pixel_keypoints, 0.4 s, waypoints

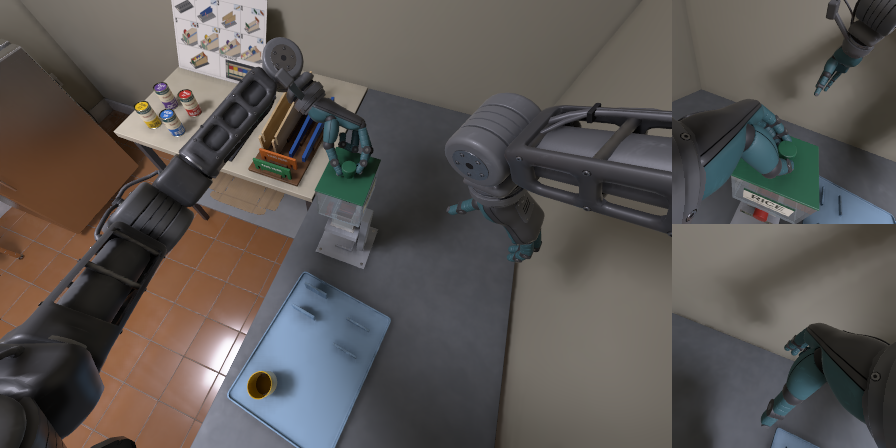R 255 4 481, -5 28 96, 87 48 -9, 96, tips 15 -12 123, 21 106 124, 4 106 125, -13 107 122. L 28 -112 563, 11 95 28, -99 14 -9, 21, tips 11 -26 124, 23 -63 125, 6 -61 123, -10 -43 56. Base. Head 22 63. Camera 804, 0 -45 -89

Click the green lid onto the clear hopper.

R698465501 L507319502501417500524413501t500502500i500497500m500498500r500501500 B499500500 E499500
